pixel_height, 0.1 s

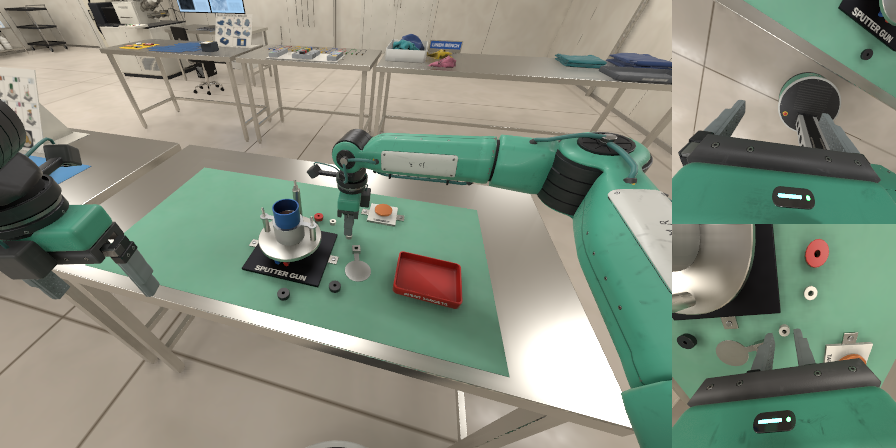R 34 462 494, -1 100 -1, 16 1 99, 29. L -307 296 199, 0 100 0, 100 0 3, 110. Camera 502, 0 68 74, 100 0 0

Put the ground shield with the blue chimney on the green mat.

R346210092500488500540 L102286207500500500500
